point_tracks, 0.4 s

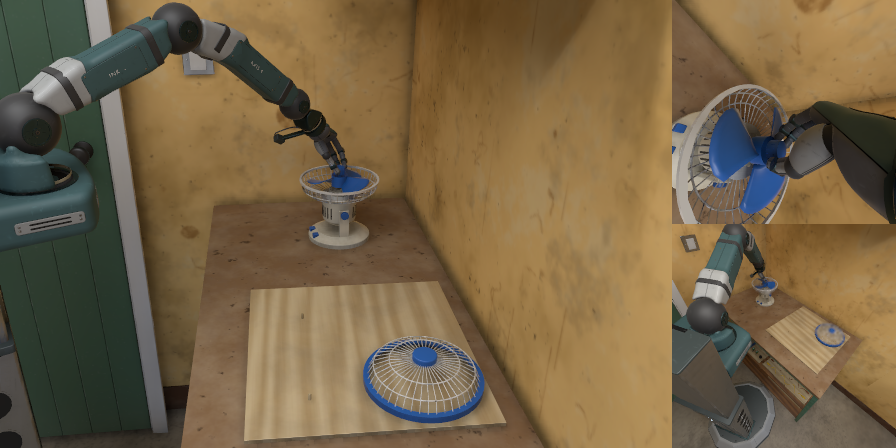R 7 -151 1656, 43 86 26, 26 -40 88, 26, tips 15 27 125, 24 68 126, 7 67 126. Base. Camera 777, 1 -90 -43
0: (317.8, 125.5, 1.625)
1: (335.4, 169.0, 1.636)
2: (339.8, 163.5, 1.676)
3: (0.015, 0.027, 0.125)
4: (0.024, 0.068, 0.126)
5: (0.007, 0.067, 0.126)
base: (0.000, 0.000, 0.000)

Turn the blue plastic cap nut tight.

0: (325.3, 123.3, 1.614)
1: (335.5, 168.2, 1.645)
2: (340.6, 164.2, 1.666)
3: (0.016, 0.039, 0.121)
4: (0.023, 0.062, 0.124)
5: (0.007, 0.063, 0.123)
